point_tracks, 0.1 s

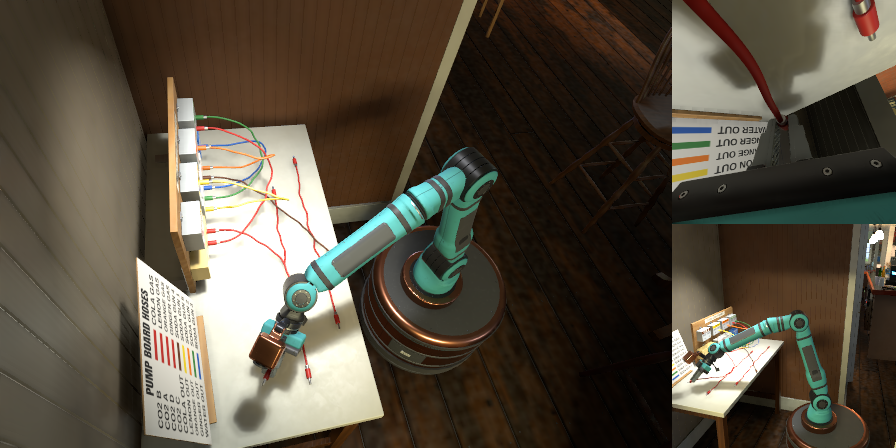R -174 382 1132, -36 93 11, 92 38 -14, 13. Camera 1229, 12 -58 -81
0: (284.6, 327.9, 1.118)
1: (263.0, 366.4, 1.134)
2: (274.3, 371.7, 1.129)

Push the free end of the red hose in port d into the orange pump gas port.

0: (286.6, 302.8, 1.118)
1: (264.5, 340.9, 1.135)
2: (271.1, 344.7, 1.131)
